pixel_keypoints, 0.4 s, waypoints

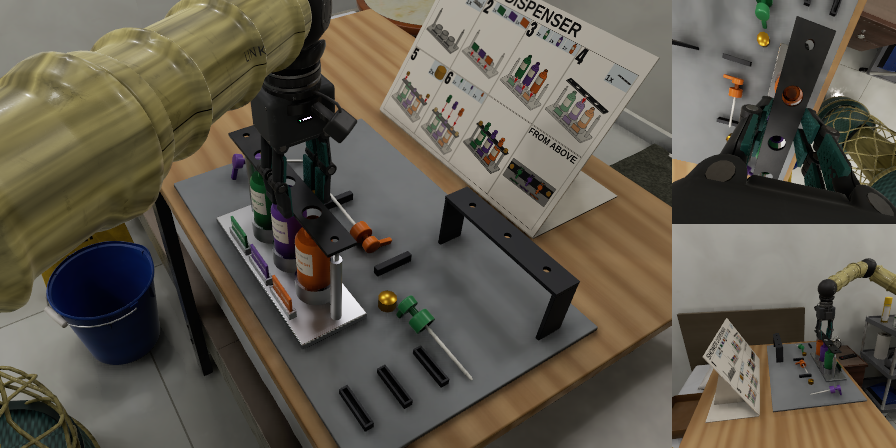R -47 -44 738, 0 73 69, -86 36 -37, 40. Camera 653, 0 -73 -69

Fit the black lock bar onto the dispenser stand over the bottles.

R457326506479440503445460508
